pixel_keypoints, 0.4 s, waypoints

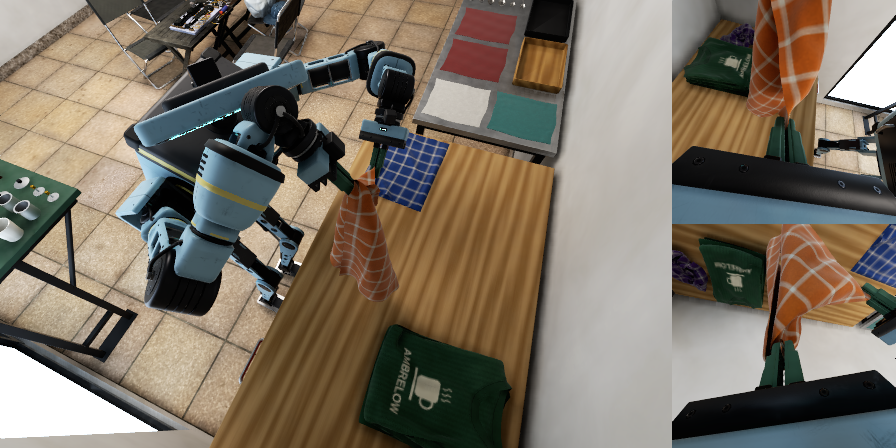R 30 -67 633, 63 50 59, -1 -76 65, 5. L 97 -129 853, -22 95 23, -93 -28 26, 2. Base. Camera 1852, -5 -51 -86

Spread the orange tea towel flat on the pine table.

R472383520512450523513440515 L544322469537397489542398488 B500500500
